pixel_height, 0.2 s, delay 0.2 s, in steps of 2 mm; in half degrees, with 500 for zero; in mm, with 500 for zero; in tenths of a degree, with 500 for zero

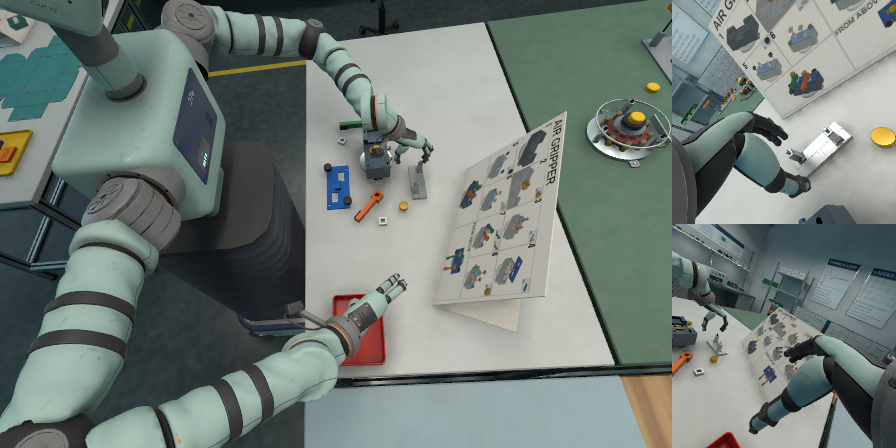R -1 629 177, 12 85 51, 87 -34 36, 81, tips 13 -10 103, 18 89 104, 3 90 105. L 118 765 579, 0 100 1, -100 0 -3, 57, tips 12 -4 104, 18 -74 105, 3 -74 105. Base. Camera 1714, -10 88 46, 99 12 0

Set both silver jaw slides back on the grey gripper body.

R373291543 L418175447499500499499t500500500i500500500m500500500 B500500500
